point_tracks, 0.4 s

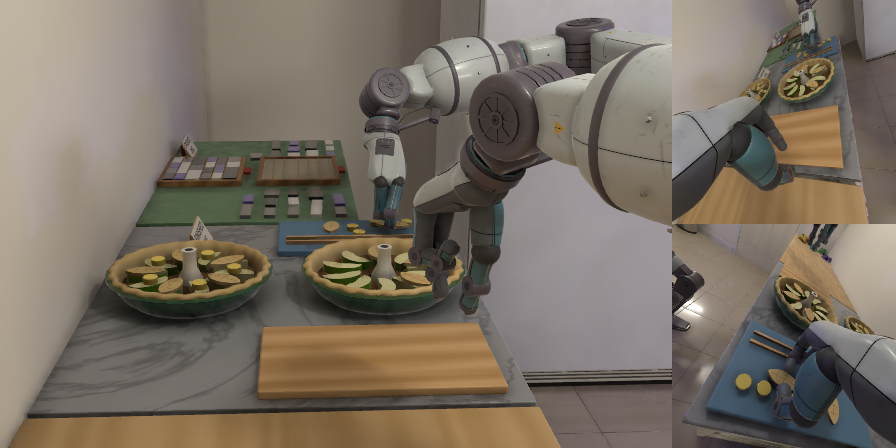R 99 3 1610, 0 95 31, -12 31 -94, 10, tips 24 35 133, 26 77 135, 9 54 86. L 132 73 977, 0 95 31, 54 26 -80, 14, tips 21 -34 153, 23 -83 155, 8 -54 93. Camera 513, 0 -95 -30
0: (389.7, 161.3, 1.573)
1: (389.1, 221.9, 1.625)
2: (388.1, 227.0, 1.596)
3: (0.024, 0.035, 0.133)
4: (0.026, 0.077, 0.135)
5: (0.009, 0.054, 0.086)
10: (457.5, 184.7, 0.941)
11: (463.2, 293.0, 0.964)
12: (443.4, 283.5, 0.991)
13: (0.021, -0.034, 0.153)
14: (0.023, -0.083, 0.155)
15: (0.008, -0.054, 0.093)

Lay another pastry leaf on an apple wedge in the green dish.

0: (381.6, 154.7, 1.520)
1: (381.5, 217.8, 1.571)
2: (379.9, 222.6, 1.545)
3: (0.024, 0.037, 0.132)
4: (0.027, 0.075, 0.134)
5: (0.009, 0.055, 0.085)
10: (457.7, 184.7, 0.940)
11: (463.4, 293.1, 0.964)
12: (443.5, 283.4, 0.991)
